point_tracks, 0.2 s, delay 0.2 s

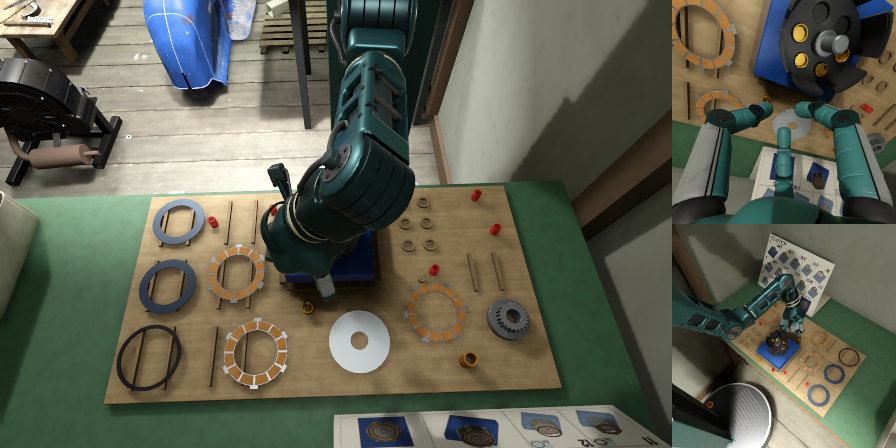R -29 64 533, 6 45 89, 99 7 -10, 31, tips 0 -24 153, 21 12 152, -20 11 152. Base. Camera 1450, -1 -46 -89
0: (303.4, 231.7, 0.426)
1: (297.8, 265.6, 0.535)
2: (332.3, 268.3, 0.530)
3: (0.000, -0.024, 0.153)
4: (0.021, 0.012, 0.152)
5: (-0.020, 0.011, 0.152)
base: (0.000, 0.000, 0.000)

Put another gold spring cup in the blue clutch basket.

0: (294.4, 274.7, 0.466)
1: (292.0, 293.2, 0.579)
2: (323.1, 298.3, 0.572)
5: (-0.020, 0.012, 0.152)
